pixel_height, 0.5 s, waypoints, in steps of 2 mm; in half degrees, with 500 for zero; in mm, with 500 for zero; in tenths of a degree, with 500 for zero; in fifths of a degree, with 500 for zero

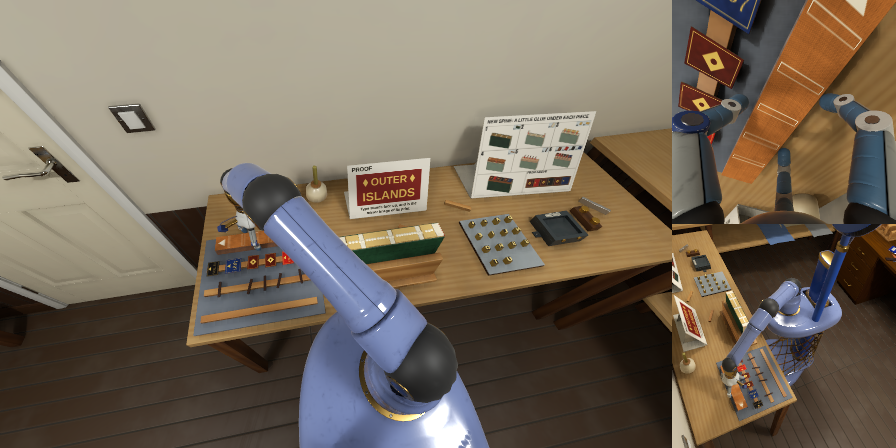R -268 756 507, 1 100 0, -17 0 99, 90, tips 0 -53 147, 46 26 147, -46 27 147. Base. Head -10 54. Camera 1596, 0 81 59, 100 0 0

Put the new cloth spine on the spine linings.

R258234416500500500488t500505500i495497500m505497500 B500500500
